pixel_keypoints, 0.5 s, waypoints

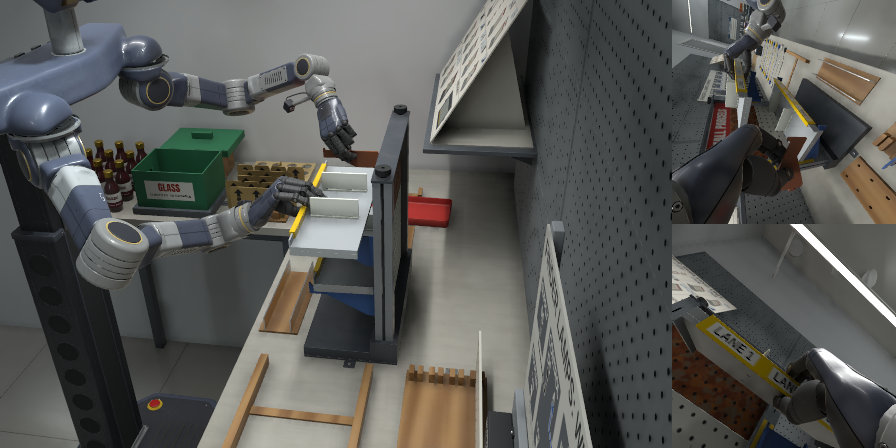R -31 -40 1303, 97 22 -6, 17 -87 -46, 2, tips 15 37 124, 22 54 125, 3 54 125, -12 52 121, -27 58 108. L 35 -169 1618, 61 71 34, 18 -54 82, 0, tips 16 -42 124, 24 -53 125, 6 -53 125, -10 -42 56, -22 -41 51. Base. Camera 912, -4 -87 -50

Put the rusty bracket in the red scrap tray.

R425449499484472498484462500t503545472i498476487m501491495r501495497l501499500 L501342550528383563528392566t507458471i494523487m498521486r500500500l501501501 B500500500
